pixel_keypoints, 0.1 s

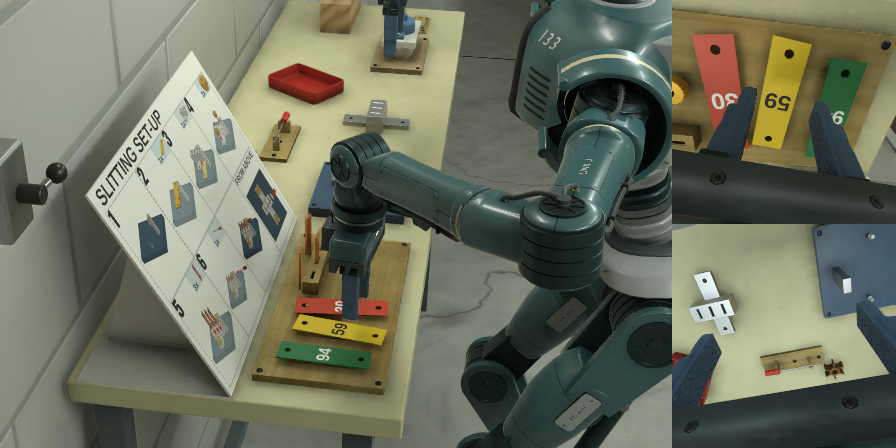R 98 -318 1792, -1 86 52, -15 51 -85, 110. L 26 100 1410, -2 86 52, -27 49 -83, 44. Base. Camera 891, 1 -86 -52

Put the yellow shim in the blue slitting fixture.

R559128500 L513514511504647511517608510 B500500500
